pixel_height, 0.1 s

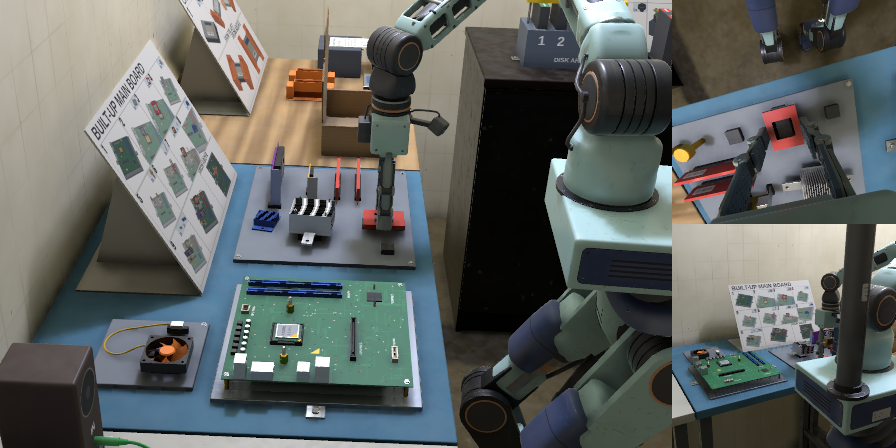R 104 692 1326, 0 100 1, -3 1 -100, 53. Base. Camera 727, 2 48 88, 100 -3 0

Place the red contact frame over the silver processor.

R383206039500500500495
